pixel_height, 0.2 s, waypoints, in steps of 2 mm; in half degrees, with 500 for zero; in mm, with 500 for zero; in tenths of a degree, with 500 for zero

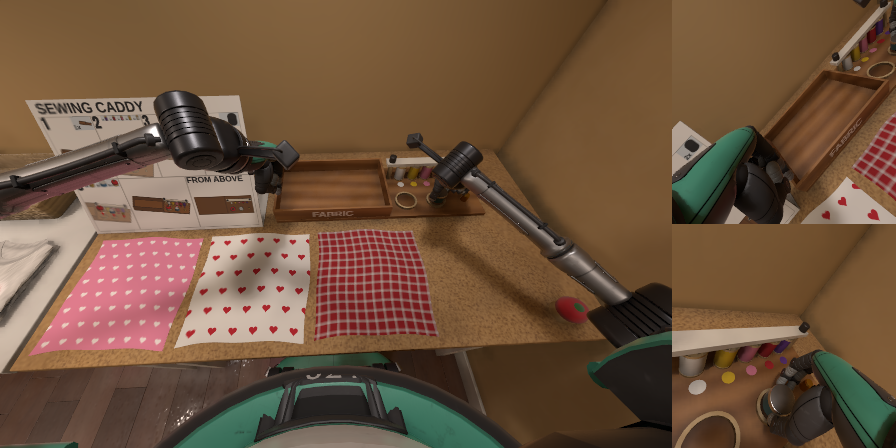R 281 447 412, 0 99 13, 76 -8 65, 34, tips 15 22 124, 23 72 125, 6 71 125, -10 43 56, -22 42 51. L -122 342 321, 0 100 0, -23 0 -97, 0, tips 21 -44 80, 17 -48 125, 6 -44 74, -10 -40 66, -22 -39 60. Base. Camera 1295, 0 82 57, 100 0 0

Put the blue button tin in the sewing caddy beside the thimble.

R438193422501499500486t501511498i500496500m500495499r500500500l501499500 Lt500501500i500500500m500500500r500500500l500501500 B500500500
